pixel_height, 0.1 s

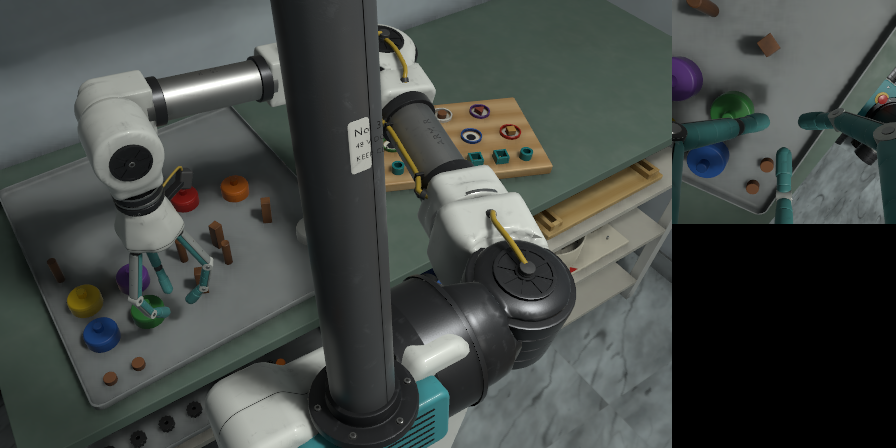R -237 750 538, 1 100 0, 57 0 -82, 30, tips 0 -22 199, 19 11 200, -19 11 200. Base. Camera 836, 0 74 67, 100 0 0

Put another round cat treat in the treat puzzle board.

R139331072500500501501t500500500i500500500m500500500 B500500500
